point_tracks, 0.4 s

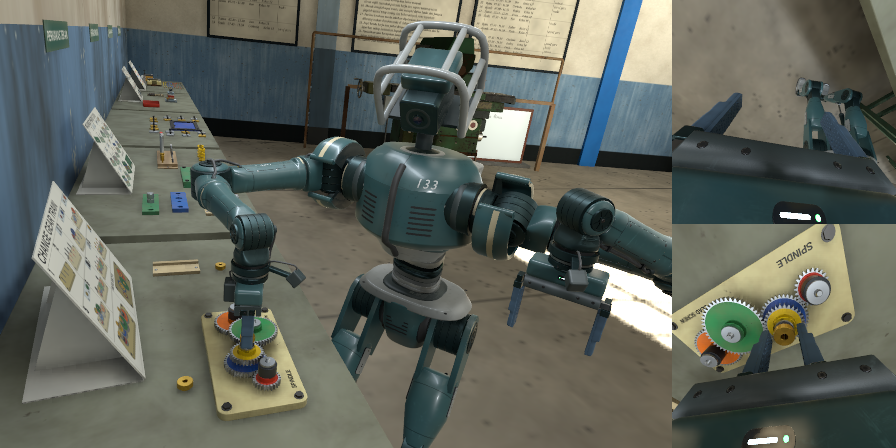R -166 208 900, -10 93 34, 12 35 -93, 36. L 350 177 784, -9 93 35, -83 -27 50, 110. Base. Camera 607, 10 -93 -34
0: (249.3, 276.5, 0.859)
1: (247.3, 325.7, 0.926)
2: (245.7, 342.5, 0.874)
10: (568.4, 264.8, 0.742)
11: (509.0, 316.3, 0.816)
12: (592.3, 346.7, 0.752)
base: (0.000, 0.000, 0.000)

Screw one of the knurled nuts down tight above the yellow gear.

0: (249.0, 276.6, 0.859)
1: (241.0, 329.7, 0.911)
2: (251.9, 338.5, 0.887)
10: (568.2, 264.9, 0.742)
11: (508.8, 316.4, 0.817)
12: (592.1, 346.8, 0.752)
